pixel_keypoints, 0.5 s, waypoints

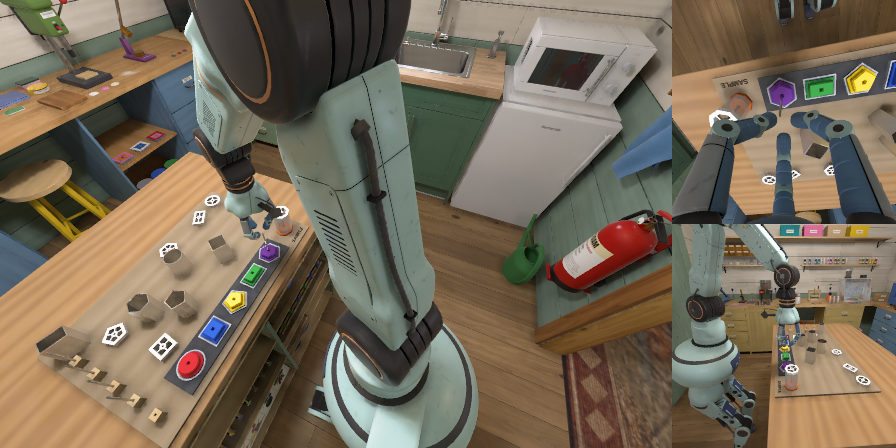R -198 10 653, 1 62 79, -90 35 -26, 20, tips 0 -18 147, 15 9 146, -16 9 146. Base. Camera 669, 0 -62 -78

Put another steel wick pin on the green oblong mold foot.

R326532252368571299345589283t500500500i500501500m500500500 B500500500
